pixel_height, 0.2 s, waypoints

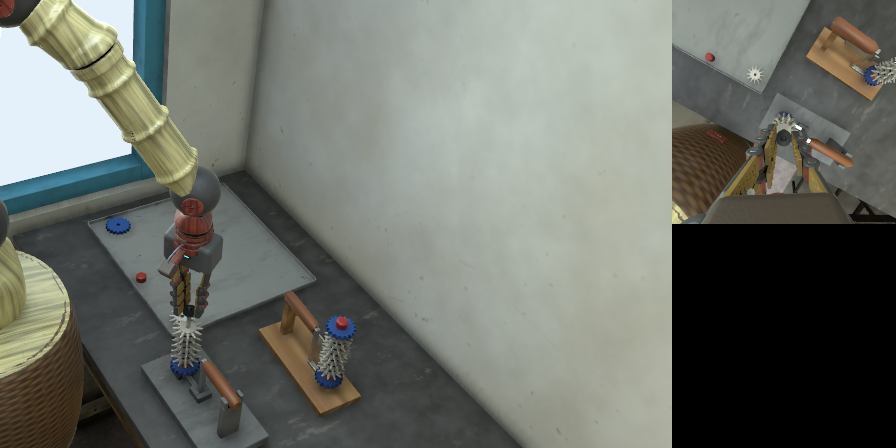R -87 1078 1070, 2 100 7, 93 1 -36, 22. Base. Camera 1295, 11 62 78, 99 -17 0

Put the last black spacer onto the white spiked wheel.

R189312194500499501478 B501500500
